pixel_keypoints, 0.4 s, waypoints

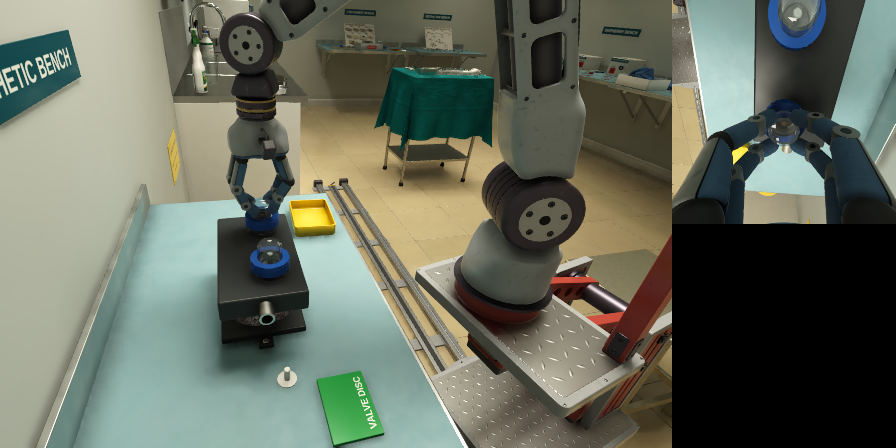R -130 -39 652, -6 86 51, -92 16 -36, 13, tips 19 -14 146, 18 15 146, -18 14 146, -18 -14 146. Base. Camera 490, 6 -86 -51

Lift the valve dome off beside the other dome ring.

R421359494430459492420461497t499513495i500482492m500481492r500518492 B500500500
